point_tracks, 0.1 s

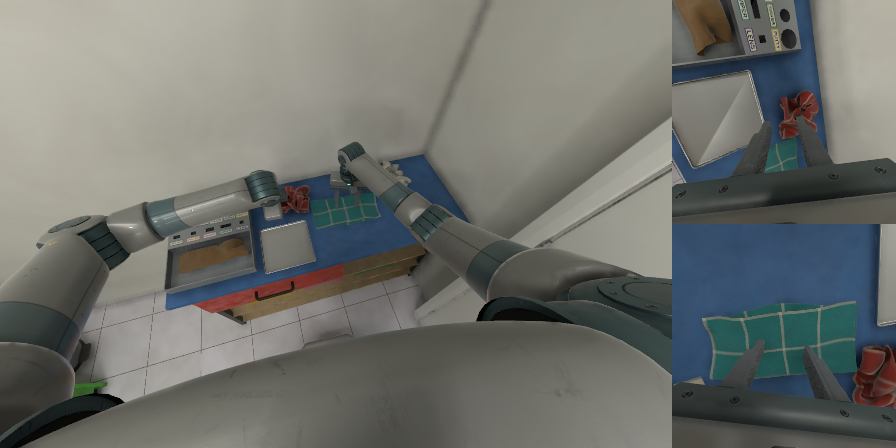R 42 -81 966, -3 51 86, -100 -5 0, 64. L -201 -69 820, -10 6 99, -18 -98 4, 42. Base. Head -12 58. Camera 1610, 0 -53 -85
0: (347.4, 183.9, 0.862)
1: (355.5, 203.7, 0.966)
2: (334.9, 202.6, 0.965)
10: (271.1, 197.3, 0.701)
11: (275.2, 194.4, 0.822)
12: (278.3, 211.9, 0.819)
base: (0.000, 0.000, 0.000)
head: (-0.210, 1.014)

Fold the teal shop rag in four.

0: (346.4, 183.9, 0.868)
1: (354.8, 202.2, 0.974)
2: (334.7, 204.7, 0.966)
